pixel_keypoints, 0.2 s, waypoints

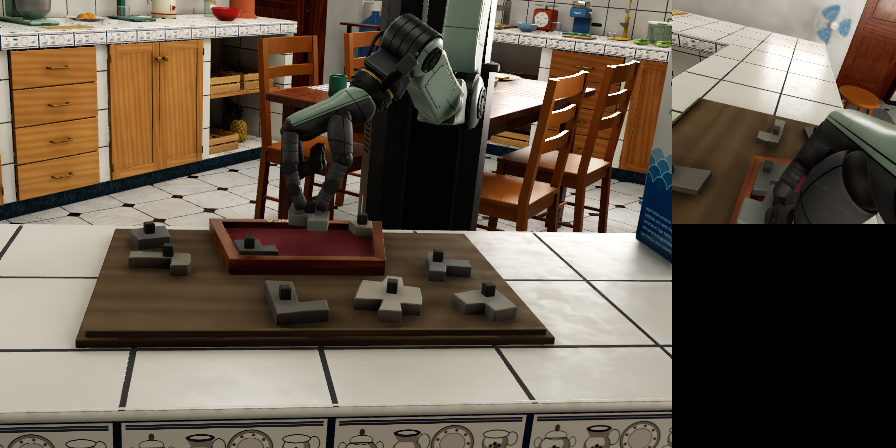R -35 -36 1105, -9 99 -9, -100 -9 0, 2, tips 19 41 149, 21 69 150, 8 54 76, -13 51 68. Base. Camera 1325, 6 -95 -31

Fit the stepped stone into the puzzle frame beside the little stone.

R505328533506454534493453533t501508498i501493498m500500500r500499501 B500500500
